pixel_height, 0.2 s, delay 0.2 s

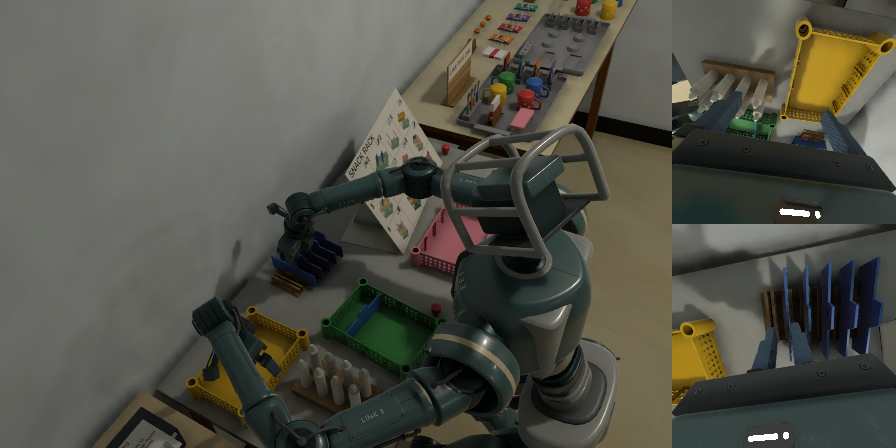R -240 1194 1101, -24 96 12, 46 0 89, 20. L -289 1094 730, 16 97 20, -81 1 58, 110. Base. Camera 1291, -7 70 71, 99 10 0

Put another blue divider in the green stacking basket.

R286253097499516498500 L253356197 B500500500
